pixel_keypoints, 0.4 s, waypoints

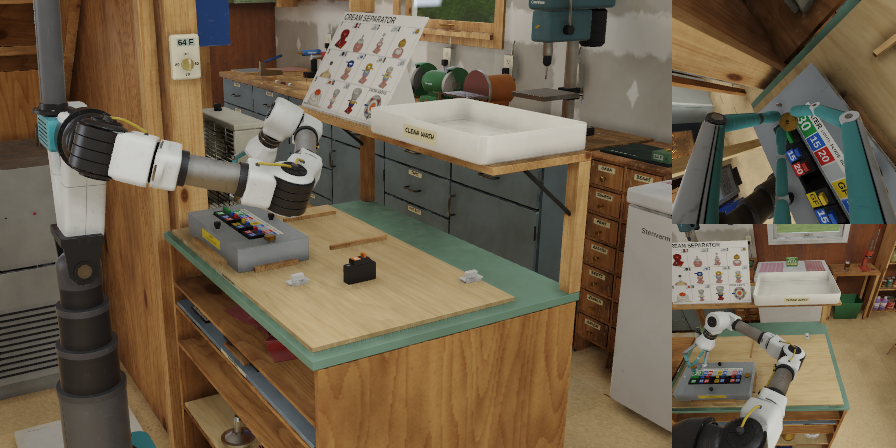R -270 -86 2163, -48 62 62, 58 75 -31, 20, tips 0 -12 196, 18 6 198, -17 5 198. Base. Camera 1558, -1 -95 -30

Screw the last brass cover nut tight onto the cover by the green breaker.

R405408517382445513388456516t500500500i488497497m512498497 B500500500
